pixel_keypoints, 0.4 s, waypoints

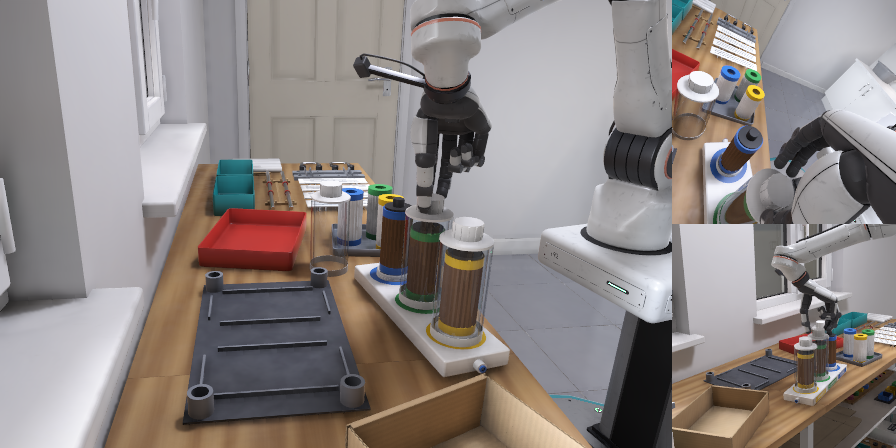R 156 -50 916, -4 94 34, 36 -31 88, 57, tips 22 27 177, 34 105 178, 9 105 178, -14 57 94, -30 55 85. Base. Camera 484, 3 -94 -33

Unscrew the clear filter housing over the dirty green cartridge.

R599346500575460512610450487t500500500i500501500r499500499l500500500 B500500500
